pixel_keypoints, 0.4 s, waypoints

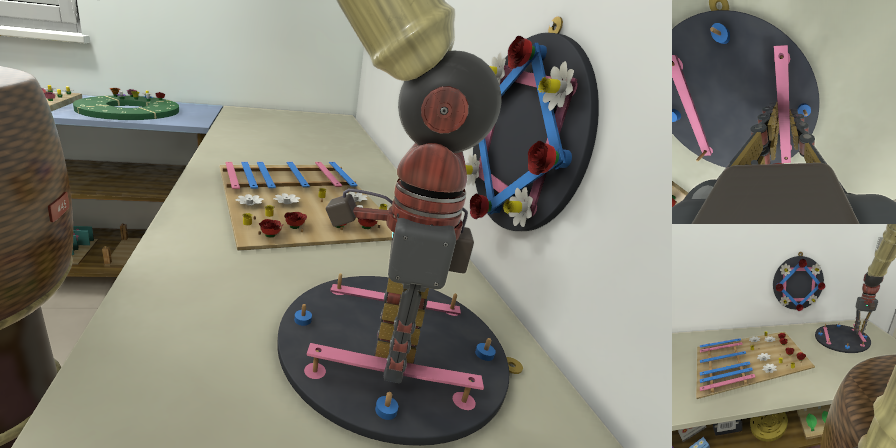R 67 148 465, -10 90 43, -17 41 -90, 17. Base. Camera 1161, 10 -90 -42

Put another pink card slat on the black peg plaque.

R575564498557686494556717503 B500500500
